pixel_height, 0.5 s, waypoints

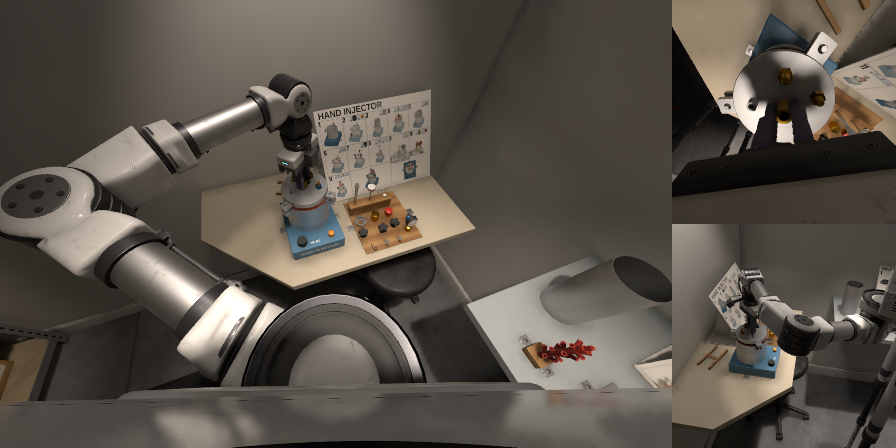R -88 435 443, 0 100 -1, 44 1 90, 18. Base. Head -1 55. Camera 624, 0 82 57, 100 0 0

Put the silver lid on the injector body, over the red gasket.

R303184181500500500482 B500500500 E500500
